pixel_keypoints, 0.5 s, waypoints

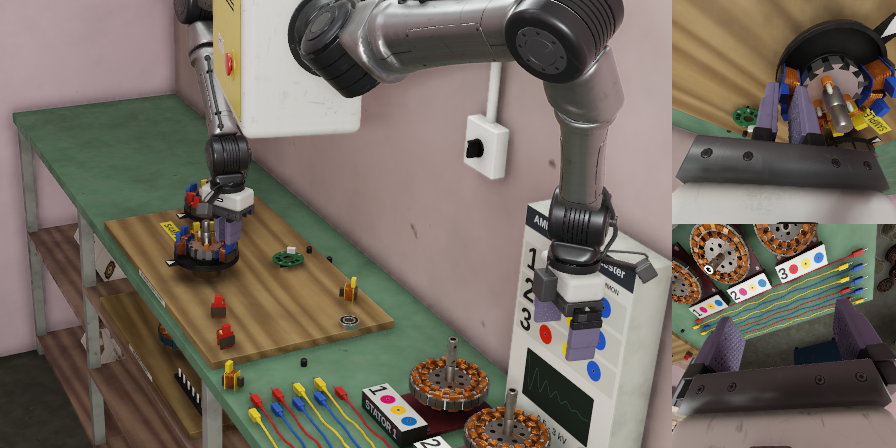R 310 146 1525, -4 91 42, 24 41 -88, 94. L -218 22 2257, -3 91 42, -84 -25 48, 14. Base. Camera 1893, 4 -91 -42

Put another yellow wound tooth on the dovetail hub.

R736541500 L414430493407509494422517494
